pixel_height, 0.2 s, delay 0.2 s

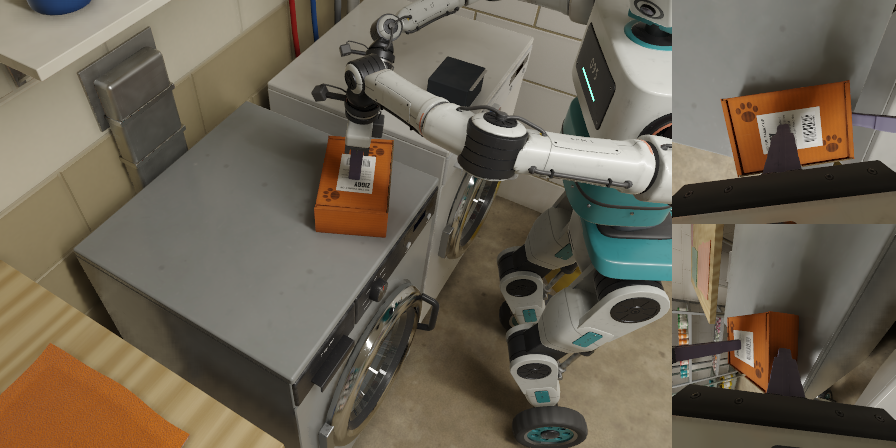R 49 904 1047, -22 67 -71, 20 74 64, 0. L 28 873 903, -7 100 6, 12 -5 99, 0. Base. Camera 962, -1 75 66, 100 1 0

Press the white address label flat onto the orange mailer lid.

R361139057500500500500 L356159085502500500500 B500500500
